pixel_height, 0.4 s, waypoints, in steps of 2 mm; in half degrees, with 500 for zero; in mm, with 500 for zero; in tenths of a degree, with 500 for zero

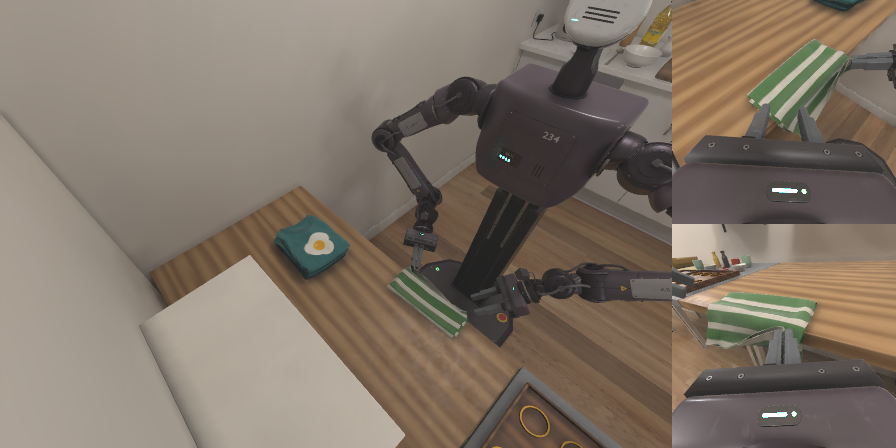R 243 915 615, -32 20 -93, -95 0 32, 2. L 386 861 438, -81 58 3, 12 13 98, 40. Base. Camera 1725, -2 75 66, 100 3 0

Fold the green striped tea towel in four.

R414263405500500500498 L468306439493517478503 B500500500
